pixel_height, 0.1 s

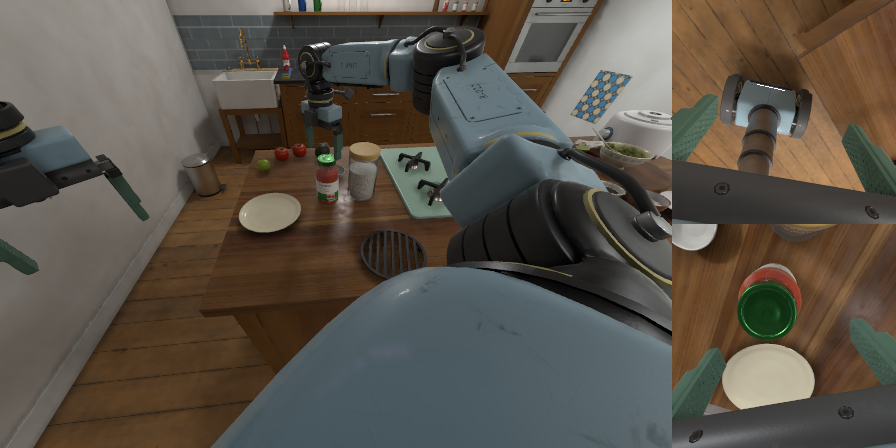R -36 296 631, 3 100 1, 69 -1 -73, 110. L -328 215 205, 0 100 0, 63 0 77, 110. Camera 499, 0 69 72, 100 0 0

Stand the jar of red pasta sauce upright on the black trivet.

R323150190501515500500 L087233284
